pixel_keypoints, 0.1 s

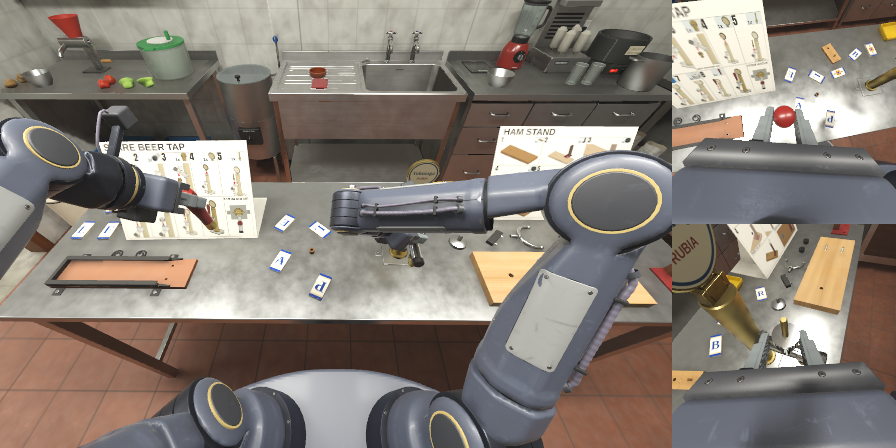R 187 16 601, 73 17 67, 40 69 -61, 41. L -267 -43 467, 16 7 98, 97 20 -17, 28. Base. Head 0 49. Camera 657, 0 -66 -75

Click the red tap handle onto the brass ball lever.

R547500489569499491583523499 L291443502359465506349462496 B500500500 E499500
